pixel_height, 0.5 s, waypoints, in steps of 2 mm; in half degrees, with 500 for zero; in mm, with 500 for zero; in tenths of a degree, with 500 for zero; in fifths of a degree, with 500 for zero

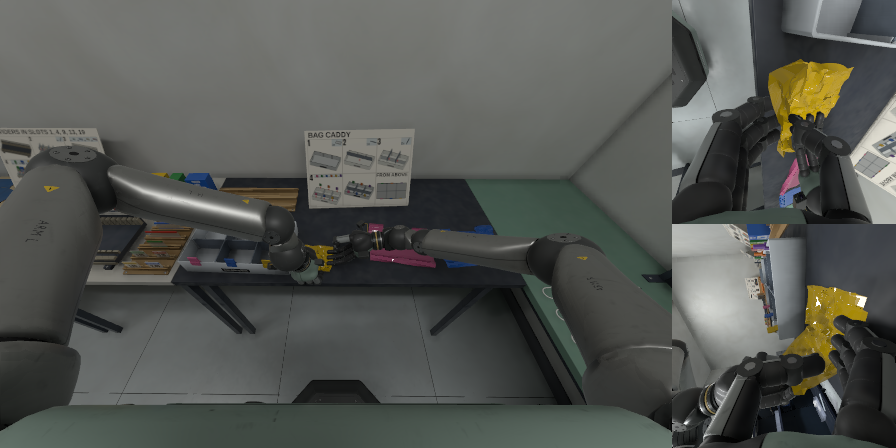R -29 598 422, -98 21 0, 21 98 0, 18, tips 0 27 111, 23 63 147, 0 63 147, -23 63 147. L -70 616 349, 14 92 36, 0 -36 93, 0, tips 0 9 145, 23 -12 147, 0 -8 146, -23 -9 146. Base. Head 0 49. Camera 1431, 0 75 66, 100 0 0

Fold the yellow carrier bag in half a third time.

R326246415500500500502t500500500i500503500m500503500r500502500 L313259414466500500500t500499500i500500500m500502499r500500500 B500500500
